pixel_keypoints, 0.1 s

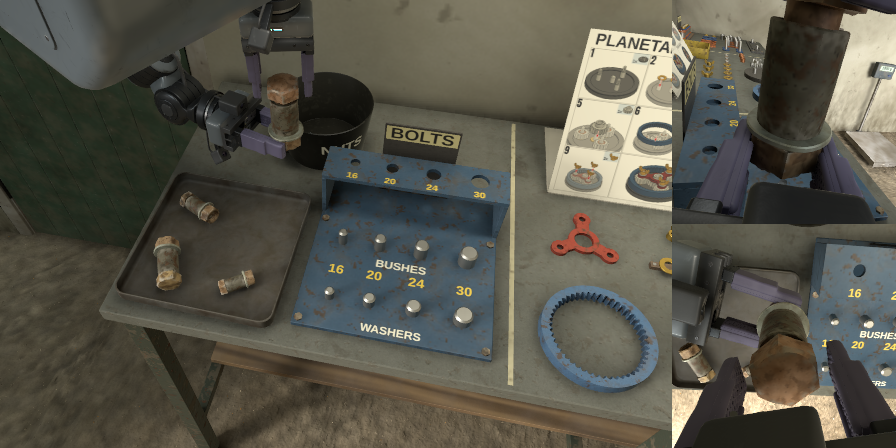R -78 -203 815, 0 62 78, 100 -3 3, 63. L -80 -138 898, 89 36 -27, -45 69 -56, 44. Base. Camera 804, 1 -62 -78

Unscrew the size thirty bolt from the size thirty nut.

R441180500429292501464291500 L388336499441385502458355496 B500500500
